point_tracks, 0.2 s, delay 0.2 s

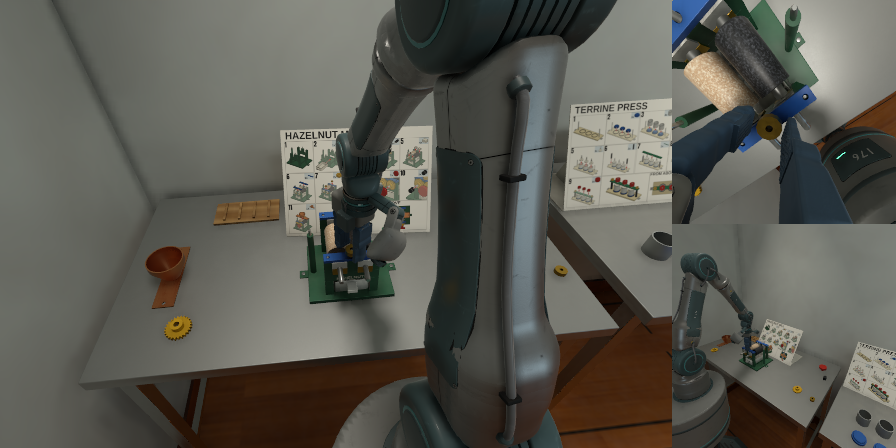R 46 65 755, 1 74 67, 65 50 -57, 38. Base. Camera 713, -2 -74 -67
0: (358.0, 210.5, 0.675)
1: (347.5, 245.8, 0.772)
2: (365.7, 260.5, 0.739)
base: (0.000, 0.000, 0.000)

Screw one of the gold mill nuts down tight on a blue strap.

0: (358.6, 207.9, 0.681)
1: (344.6, 247.5, 0.769)
2: (370.1, 253.2, 0.754)
